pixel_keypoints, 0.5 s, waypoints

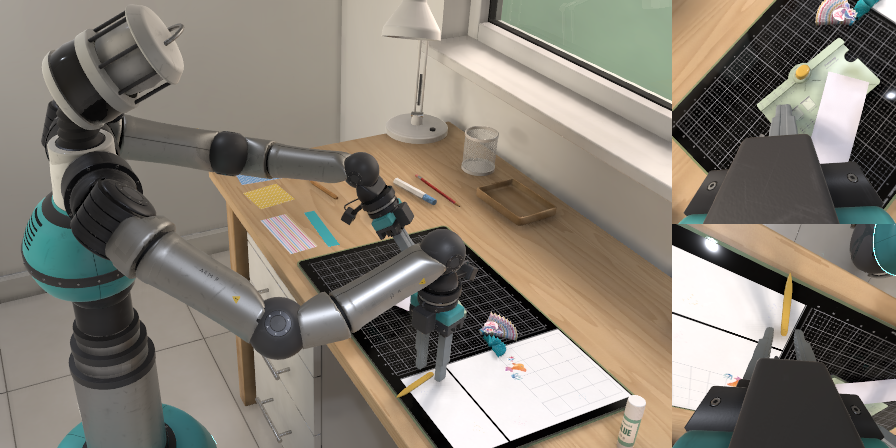R 157 236 1325, -1 85 53, -68 -39 62, 30. L 164 85 1565, 51 81 27, -34 48 -81, 0. Camera 1662, 1 -86 -52

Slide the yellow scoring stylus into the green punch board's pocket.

R599634503605731503582708503 L552494503580573503583565503
